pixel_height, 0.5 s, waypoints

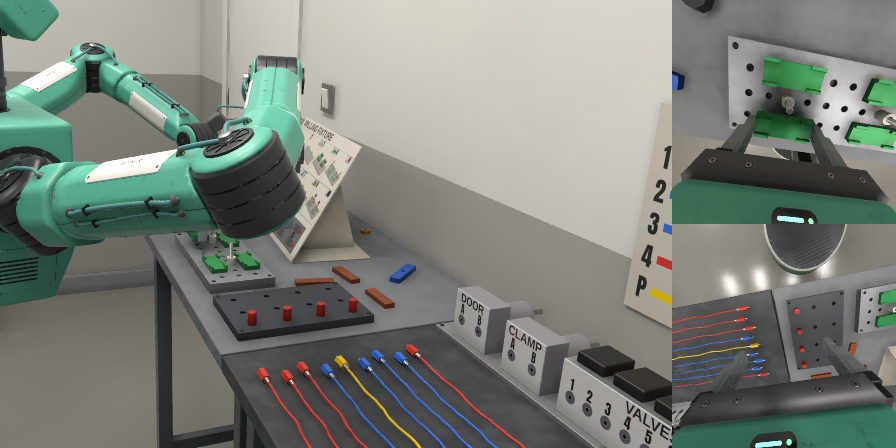R -84 315 1103, 0 100 0, -41 0 91, 110. L -285 493 1528, 0 100 0, 41 0 -91, 79. Base. Camera 549, 2 29 96, 100 -6 0

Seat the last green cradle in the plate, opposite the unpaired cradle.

R272209233 L197230054500500500489 B500500500
